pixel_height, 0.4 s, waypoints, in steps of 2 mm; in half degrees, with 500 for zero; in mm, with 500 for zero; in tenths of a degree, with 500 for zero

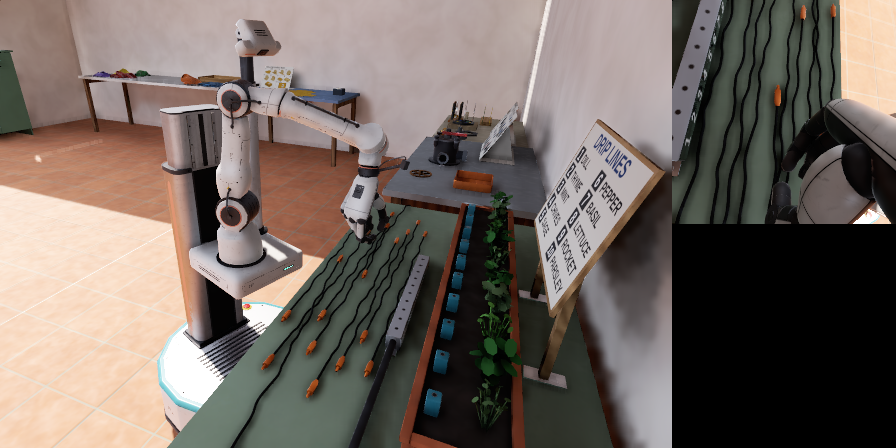R 147 556 1105, 40 88 25, -62 46 -63, 5, tips 24 48 155, 25 86 157, 9 62 105, -14 57 94, -30 55 85. Base. Camera 1420, 1 43 90, 100 -3 0

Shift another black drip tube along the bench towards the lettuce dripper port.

R375241429479545506499t500500500i500499500m500500500r500500500l500500500 B500500500
